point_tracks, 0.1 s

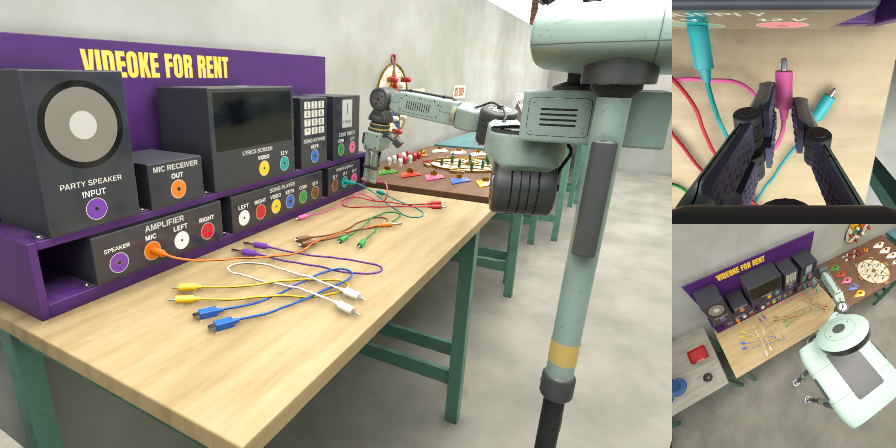R 115 -155 1471, -13 92 38, 53 -26 81, 13. Base. Camera 369, 1 -95 -31
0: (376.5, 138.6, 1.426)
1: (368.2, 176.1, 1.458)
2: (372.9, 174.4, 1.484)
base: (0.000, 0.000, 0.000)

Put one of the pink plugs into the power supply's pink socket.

0: (375.9, 138.6, 1.427)
1: (368.5, 175.7, 1.464)
2: (371.4, 174.7, 1.480)
